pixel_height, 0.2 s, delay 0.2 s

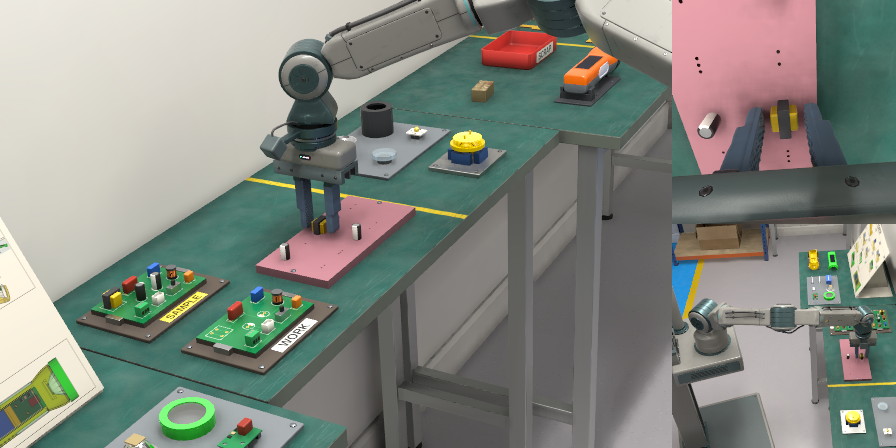R -71 670 1445, 0 100 1, -86 -1 51, 32. Camera 700, -3 42 91, 100 7 0

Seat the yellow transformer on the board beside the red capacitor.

R319216034500500500468
